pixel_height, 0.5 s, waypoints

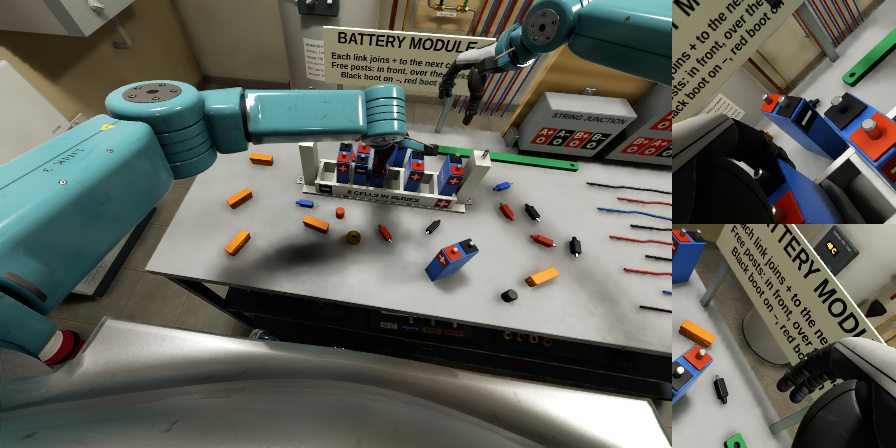R 259 350 508, 1 100 0, -25 0 97, 79, tips 15 0 125, 24 93 126, 6 93 125. L 100 441 429, 0 100 0, -17 0 -99, 56, tips 16 -11 125, 24 -82 126, 6 -82 126. Base. Camera 539, 0 86 51, 100 0 0

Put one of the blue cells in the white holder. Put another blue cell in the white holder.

R455104190500500500499t500500500i500500500m500501500 L379158108500500500504t500503500i500498500m500497500
